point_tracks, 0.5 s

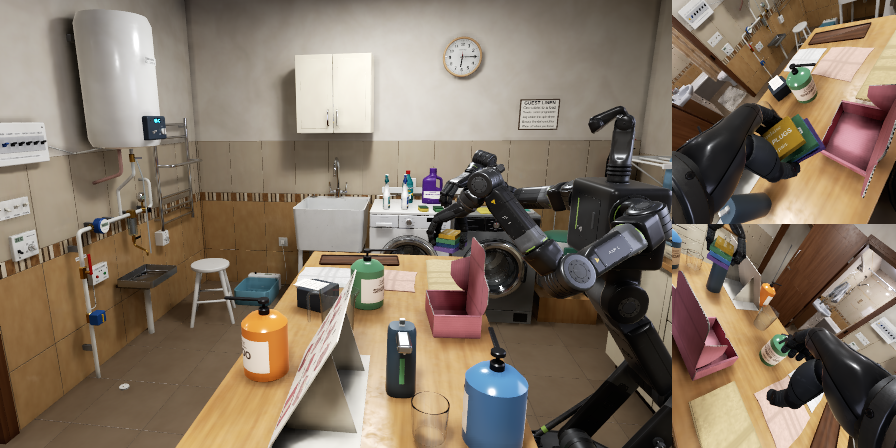R 446 -64 1676, -21 97 10, -84 -13 -52, 64, tips 15 7 124, 21 87 125, 4 86 125, -12 88 121, -27 89 109. L 329 54 1301, 8 94 33, 76 16 -63, 52, tips 15 -12 125, 21 -79 125, 4 -79 125, -13 -79 122, -28 -76 109. Base. Camera 1537, -1 -97 -23
0: (462.7, 174.0, 1.665)
1: (462.8, 207.4, 1.698)
2: (446.9, 203.9, 1.654)
3: (0.015, 0.007, 0.124)
4: (0.021, 0.087, 0.125)
5: (0.004, 0.086, 0.125)
6: (-0.012, 0.088, 0.121)
7: (-0.027, 0.089, 0.109)
10: (449.1, 202.1, 1.261)
11: (460.4, 244.2, 1.278)
12: (437.5, 239.6, 1.323)
13: (0.015, -0.012, 0.125)
14: (0.021, -0.079, 0.125)
15: (0.004, -0.079, 0.125)
16: (-0.013, -0.079, 0.122)
17: (-0.028, -0.076, 0.109)
base: (0.000, 0.000, 0.000)

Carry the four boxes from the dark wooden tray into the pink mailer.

0: (462.6, 174.0, 1.664)
1: (462.8, 207.4, 1.698)
2: (446.8, 204.0, 1.654)
6: (-0.012, 0.087, 0.121)
7: (-0.028, 0.089, 0.109)
10: (449.1, 202.2, 1.260)
11: (457.9, 243.7, 1.282)
12: (439.8, 240.1, 1.318)
13: (0.016, -0.037, 0.121)
14: (0.020, -0.066, 0.124)
15: (0.004, -0.072, 0.124)
16: (-0.013, -0.075, 0.121)
base: (0.001, 0.020, 0.000)
